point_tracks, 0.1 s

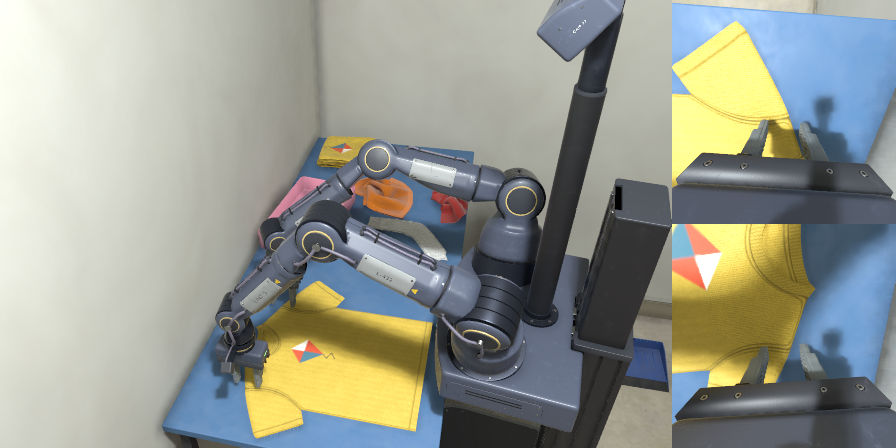R -142 206 1601, 4 80 60, -96 -13 23, 44. L -207 364 1399, 4 80 60, -96 -13 23, 44. Base. Camera 1159, -3 -80 -60
0: (278.1, 265.6, 1.529)
1: (293.5, 301.3, 1.594)
2: (271.0, 297.4, 1.608)
10: (240.1, 343.4, 1.326)
11: (234.3, 375.2, 1.406)
12: (259.6, 380.4, 1.391)
base: (0.000, 0.000, 0.000)

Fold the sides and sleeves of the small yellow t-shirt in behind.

0: (278.1, 268.1, 1.533)
1: (293.4, 303.5, 1.598)
2: (271.0, 299.6, 1.613)
10: (240.4, 345.6, 1.330)
11: (234.4, 377.1, 1.410)
12: (259.7, 382.4, 1.395)
